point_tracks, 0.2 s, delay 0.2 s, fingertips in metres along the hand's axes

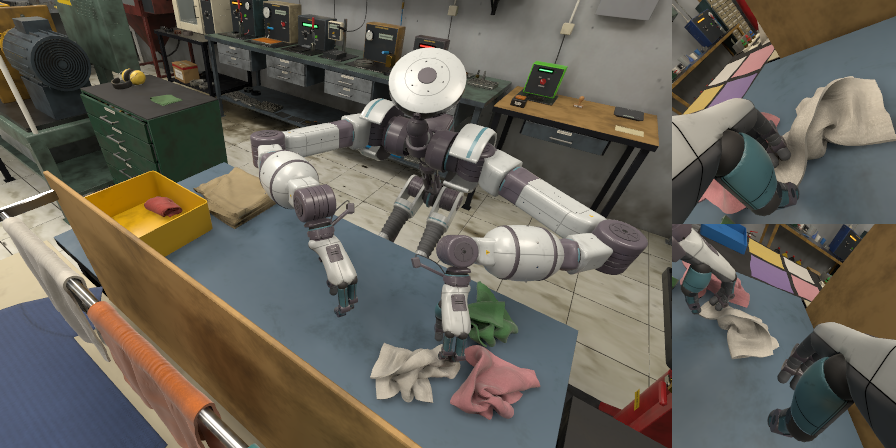R 6 188 888, -5 80 60, 42 56 -72, 40, tips 22 28 153, 30 88 155, 6 88 154. L 278 314 913, -5 81 58, -6 -59 81, 33, tips 21 -32 153, 30 -86 155, 6 -85 155. Base. Camera 825, 5 -79 -61
0: (340.1, 262.3, 0.817)
1: (332.6, 288.6, 0.910)
2: (342.6, 305.4, 0.867)
3 thumb: (0.022, 0.028, 0.153)
4 index: (0.030, 0.088, 0.155)
5 middle: (0.006, 0.088, 0.154)
10: (452.6, 312.9, 0.843)
11: (438.4, 334.6, 0.934)
12: (444.6, 352.3, 0.891)
13 thumb: (0.021, -0.032, 0.153)
14 index: (0.030, -0.086, 0.155)
15 middle: (0.006, -0.085, 0.155)
base: (0.000, 0.000, 0.000)

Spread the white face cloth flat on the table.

0: (340.1, 262.4, 0.817)
1: (332.6, 288.7, 0.910)
2: (342.5, 305.5, 0.867)
3 thumb: (0.022, 0.028, 0.154)
4 index: (0.030, 0.089, 0.154)
10: (452.4, 312.9, 0.840)
11: (437.9, 334.1, 0.933)
12: (445.2, 354.5, 0.883)
13 thumb: (0.021, -0.027, 0.153)
14 index: (0.030, -0.089, 0.155)
15 middle: (0.006, -0.089, 0.155)
